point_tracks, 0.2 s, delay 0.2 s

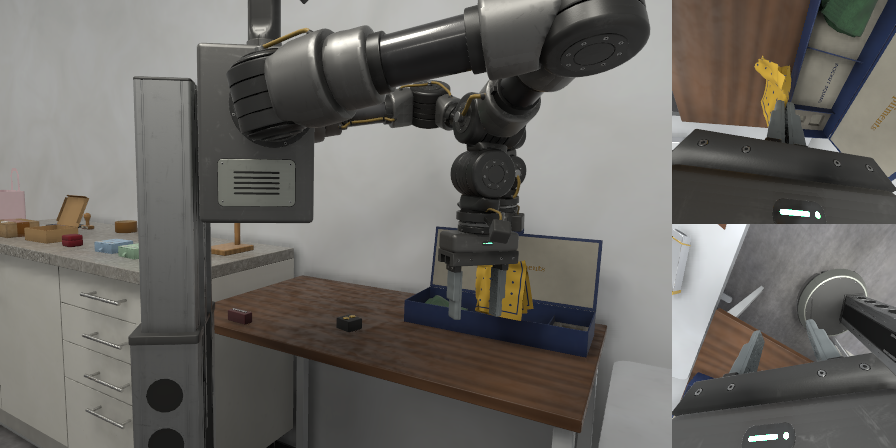R 215 131 759, -1 99 12, -96 2 -27, 60. L 378 85 1124, 7 97 25, 53 -24 81, 2. Base. Camera 420, 2 -99 -12
0: (478.1, 231.0, 0.745)
1: (496.9, 306.3, 0.770)
2: (451.1, 309.7, 0.748)
10: (501.3, 209.2, 1.095)
11: (501.6, 258.8, 1.133)
12: (499.2, 261.7, 1.116)
base: (0.000, 0.000, 0.000)

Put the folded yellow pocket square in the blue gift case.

0: (478.0, 231.1, 0.745)
1: (496.8, 306.4, 0.770)
2: (451.0, 309.8, 0.748)
10: (511.9, 209.2, 1.166)
11: (514.0, 251.9, 1.220)
12: (512.1, 255.7, 1.205)
